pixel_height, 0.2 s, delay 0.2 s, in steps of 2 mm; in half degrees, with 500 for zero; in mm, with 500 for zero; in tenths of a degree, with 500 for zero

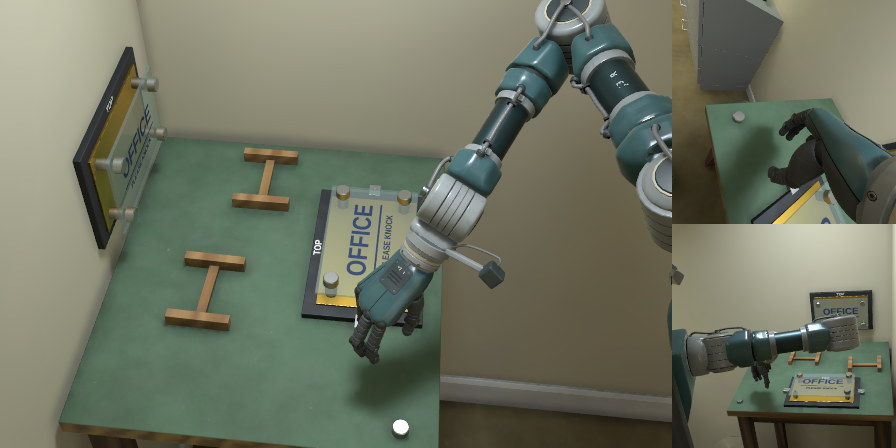R 88 987 694, 0 100 1, -80 1 -61, 52, tips 15 13 125, 23 81 126, 6 80 126, -10 40 66, -22 39 59. Base. Camera 1919, 1 73 68, 100 -1 0

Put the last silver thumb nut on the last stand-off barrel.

R401389464500419500501t500499500i500501500m500501500r500500499l500500500 B500500500
